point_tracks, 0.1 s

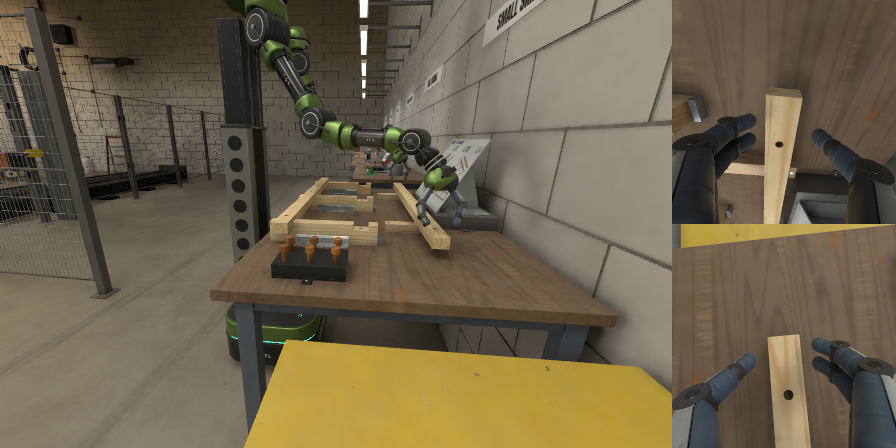R 283 -9 755, -6 99 -14, -100 -4 9, 60, tips 0 -39 145, 12 38 147, -12 38 147. L 370 -278 1652, -3 99 12, 100 4 -8, 60, tips 0 39 146, 12 -38 147, -12 -38 147. Base. Camera 306, 1 -96 -29
0: (440.0, 176.7, 0.772)
1: (455.2, 220.3, 0.751)
2: (424.8, 219.0, 0.758)
3: (0.000, -0.039, 0.145)
4: (0.012, 0.038, 0.147)
5: (-0.012, 0.038, 0.147)
10: (398.9, 155.2, 1.637)
11: (404.6, 176.1, 1.648)
12: (390.9, 175.8, 1.655)
13: (0.000, 0.039, 0.146)
14: (0.012, -0.038, 0.147)
15: (-0.012, -0.038, 0.147)
base: (0.000, 0.000, 0.000)

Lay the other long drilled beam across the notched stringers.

0: (439.1, 181.8, 0.776)
1: (454.8, 225.1, 0.756)
2: (424.3, 224.1, 0.762)
3: (0.000, -0.038, 0.145)
4: (0.012, 0.039, 0.147)
5: (-0.012, 0.039, 0.147)
10: (398.3, 157.7, 1.643)
11: (404.1, 178.6, 1.653)
12: (390.4, 178.3, 1.660)
